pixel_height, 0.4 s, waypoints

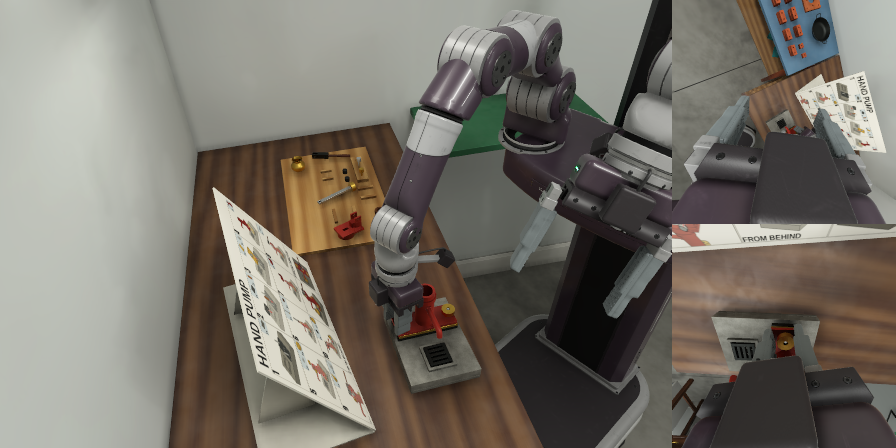R 50 749 584, 0 100 0, -43 0 90, 29. L 209 412 363, -43 86 -28, -86 -30 41, 94. Base. Camera 815, -5 66 75, 100 8 0

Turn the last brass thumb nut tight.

R399320066500410500471 L566278402 B500500500
